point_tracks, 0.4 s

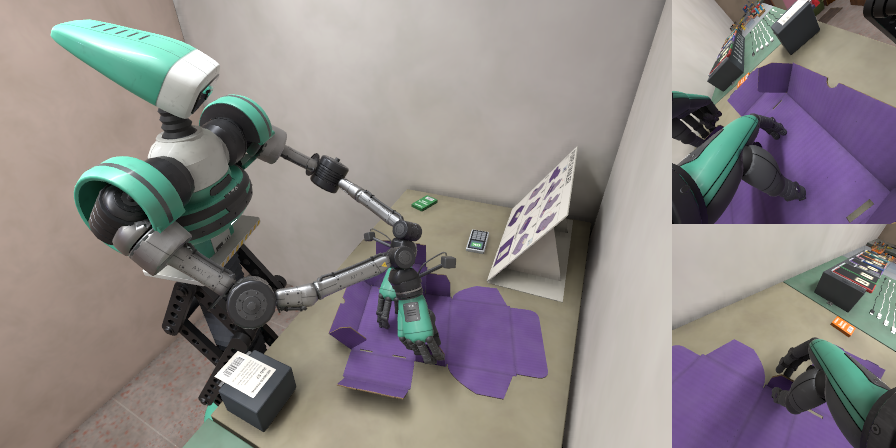R 226 278 867, 47 72 50, -19 64 -74, 21, tips 15 29 124, 24 65 126, 6 65 125, -10 40 66, -22 39 60. L 147 233 1036, 11 84 54, 45 -52 72, 83, tips 16 3 125, 24 -95 126, 7 -95 125, -10 -40 64, -21 -39 58. Base. Camera 792, -10 -83 -55
0: (416.1, 315.0, 0.807)
1: (435.7, 339.3, 0.883)
2: (435.9, 355.5, 0.852)
3: (0.015, 0.029, 0.124)
4: (0.024, 0.065, 0.126)
5: (0.006, 0.065, 0.125)
6: (-0.010, 0.040, 0.066)
7: (-0.022, 0.039, 0.060)
10: (388.0, 275.9, 0.972)
11: (396.2, 297.4, 1.073)
12: (382.9, 323.8, 0.999)
13: (0.016, 0.003, 0.125)
14: (0.024, -0.095, 0.126)
15: (0.007, -0.095, 0.125)
16: (-0.010, -0.040, 0.064)
17: (-0.021, -0.039, 0.058)
base: (0.000, 0.000, 0.000)

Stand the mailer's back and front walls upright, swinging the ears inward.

0: (417.0, 315.6, 0.807)
1: (436.4, 342.2, 0.878)
2: (436.6, 353.6, 0.857)
3: (0.015, 0.035, 0.124)
4: (0.024, 0.057, 0.125)
5: (0.006, 0.059, 0.125)
6: (-0.010, 0.040, 0.067)
10: (388.5, 279.8, 0.977)
11: (395.5, 301.6, 1.075)
12: (384.7, 324.3, 1.014)
13: (0.015, -0.001, 0.125)
14: (0.023, -0.094, 0.126)
15: (0.006, -0.094, 0.126)
16: (-0.010, -0.040, 0.061)
17: (-0.020, -0.040, 0.055)
